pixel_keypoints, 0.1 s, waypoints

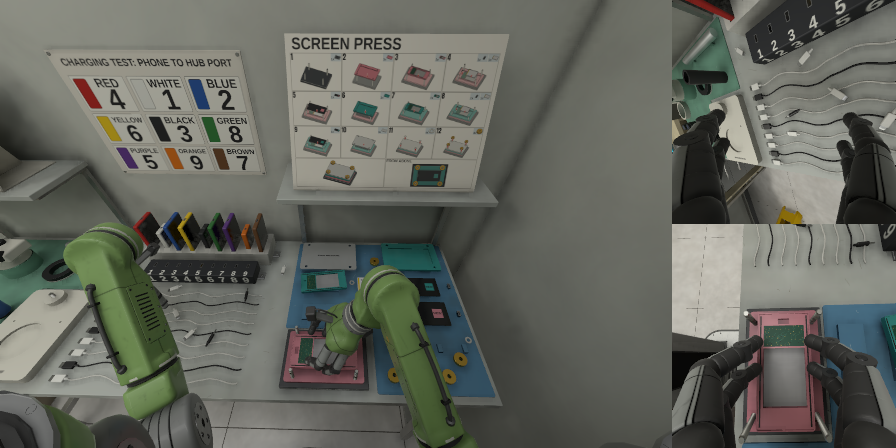R -39 274 554, -50 63 59, 2 -68 74, 45, tips 18 -31 147, 18 31 147, -18 35 147, -18 -35 147. L -489 169 588, -46 49 74, 81 57 13, 126, tips 18 74 147, 18 -74 146, -18 -74 146, -18 74 147. Base. Camera 652, 0 -74 -67

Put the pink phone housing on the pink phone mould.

R510653509481709503484660511t500500500i500500500m500479494r500522494 L286579500t500500500i500500500m500500500r500500500 B500500500
